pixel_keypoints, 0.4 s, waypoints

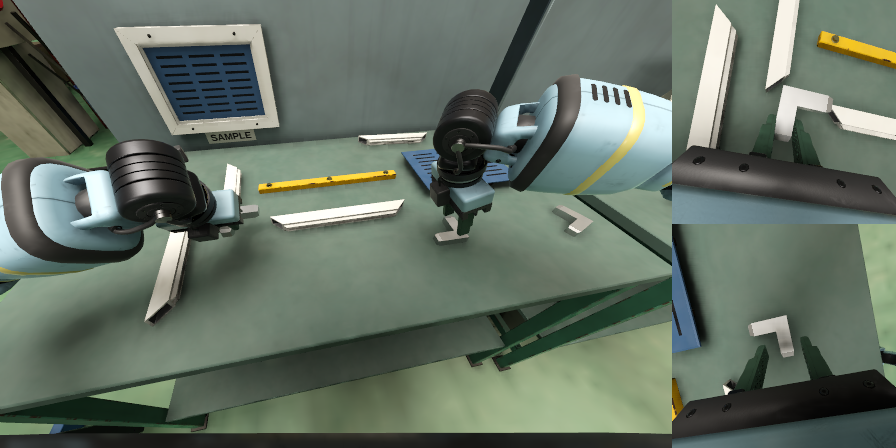R 245 -10 459, 33 59 73, 18 72 -67, 46. L -222 3 452, -9 23 97, 98 -14 12, 23. Base. Head 0 47. Camera 402, 0 -68 -73

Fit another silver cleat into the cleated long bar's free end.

R608463608600500583615534590 L359472498398498497381502500 B500500500
